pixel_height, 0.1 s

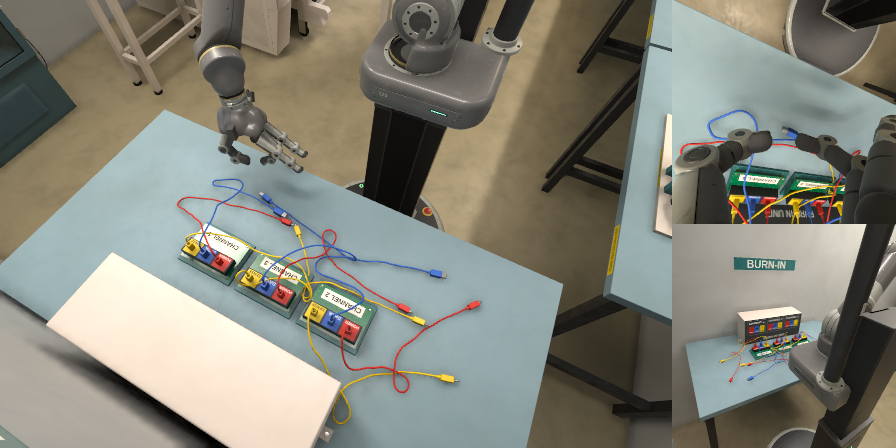R -201 754 602, 11 98 -18, 98 -13 -13, 27, tips 0 -26 158, 30 123 159, 0 24 160, -30 124 157. Base. Camera 839, 1 87 49, 100 -1 0

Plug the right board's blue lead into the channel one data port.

R262163092500500499499t500500500i500503497m500500500r500500500 B500500500
